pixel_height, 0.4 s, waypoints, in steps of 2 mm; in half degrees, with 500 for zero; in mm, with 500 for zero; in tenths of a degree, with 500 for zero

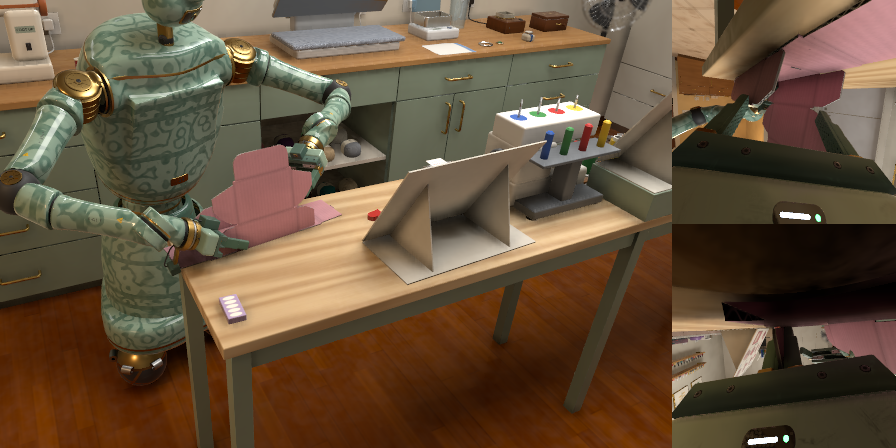R -175 737 1108, 75 44 48, -60 15 79, 3. L -85 684 1277, -35 40 -85, 88 -16 -44, 94. Base. Camera 1515, 3 52 85, 100 -5 0

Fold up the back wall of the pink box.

R240243388490499492497 L294192417499497498516 B500500500
